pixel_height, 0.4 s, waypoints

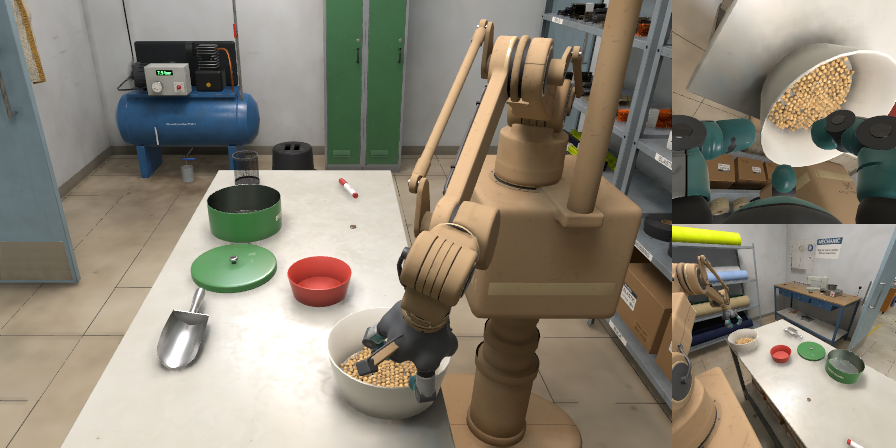R 107 532 614, -6 94 34, -17 -34 92, 49, tips 0 -35 110, 30 17 110, -30 17 110. Camera 663, 0 45 89, 100 0 0

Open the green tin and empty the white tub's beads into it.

R401398041500500500501i500500500m500500500
